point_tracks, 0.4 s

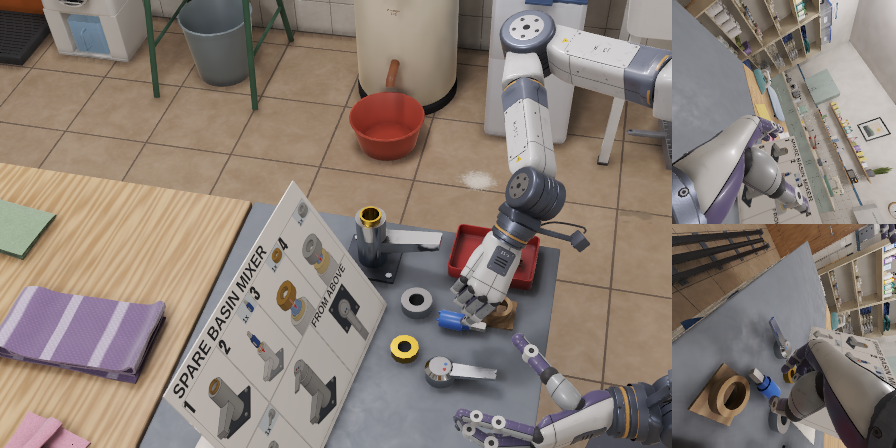R 223 137 1435, -35 53 77, -32 71 -63, 24, tips 15 20 124, 15 74 126, 6 43 74, -10 40 66, -21 39 60. L 186 184 1018, -78 -52 35, 62 -70 35, 96, tips 15 12 123, 21 -106 124, 4 -106 125, -13 -107 122, -28 -104 102. Camera 1218, -7 -68 -73
0: (505.7, 270.3, 1.342)
1: (472.0, 295.5, 1.449)
2: (466.2, 315.8, 1.421)
3: (0.015, 0.020, 0.124)
4: (0.015, 0.074, 0.126)
5: (0.006, 0.043, 0.074)
6: (-0.010, 0.040, 0.066)
7: (-0.021, 0.039, 0.060)
10: (582.7, 440.5, 0.976)
11: (519.7, 341.9, 1.038)
12: (464.9, 417.5, 0.998)
13: (0.015, 0.012, 0.123)
14: (0.021, -0.106, 0.124)
15: (0.004, -0.106, 0.125)
16: (-0.013, -0.107, 0.122)
17: (-0.028, -0.104, 0.102)

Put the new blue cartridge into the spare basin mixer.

0: (505.8, 283.1, 1.362)
1: (472.6, 307.2, 1.469)
2: (466.9, 327.3, 1.441)
10: (582.7, 440.4, 0.976)
11: (519.7, 341.8, 1.038)
12: (464.9, 417.4, 0.998)
